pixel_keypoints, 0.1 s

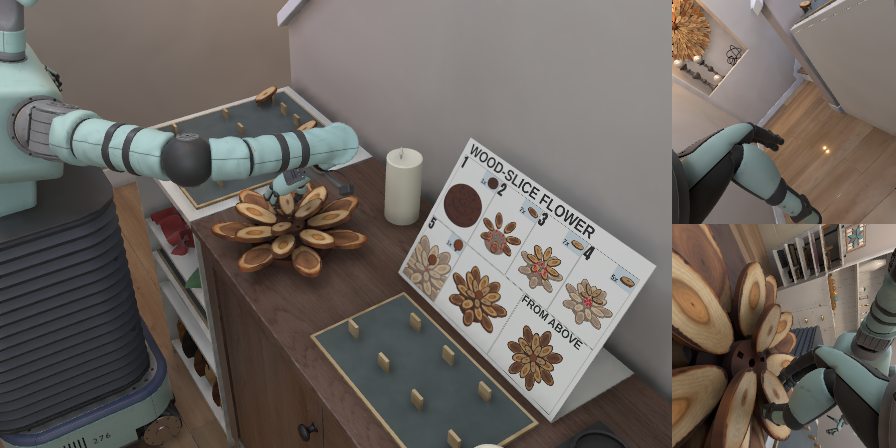R -105 -47 1547, -12 40 91, -94 24 -24, 25, tips 14 17 104, 18 56 105, 4 55 106. L -829 -371 2109, 2 78 62, -86 33 -39, 81, tips 13 10 103, 18 -89 104, 3 -90 105. Base. Camera 1816, -1 -78 -62

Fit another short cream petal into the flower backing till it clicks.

R452425500456462499442467501t502522494i499487496m500491496 L195244500t500500500 B500500500
